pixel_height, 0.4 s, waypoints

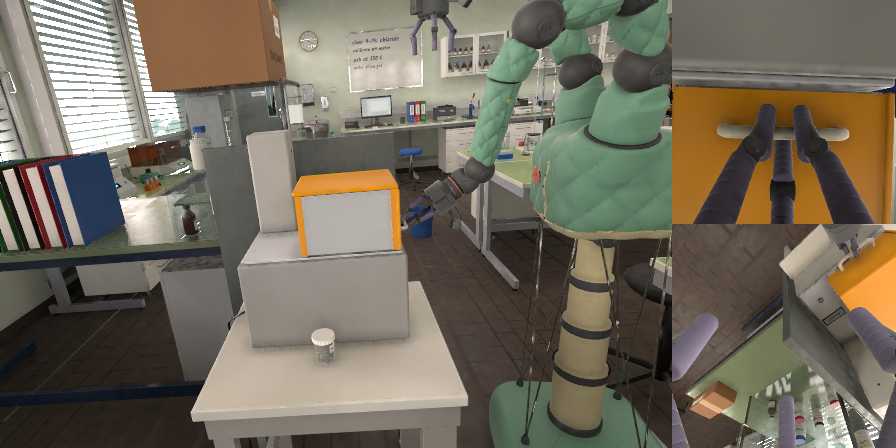R 280 -90 1183, 0 100 0, -18 0 -98, 102. L 157 350 1023, -83 55 1, 27 42 -87, 17. Camera 646, -3 31 95, 100 9 0

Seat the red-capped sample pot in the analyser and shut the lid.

R432052735500500500501 L403224291500500496527
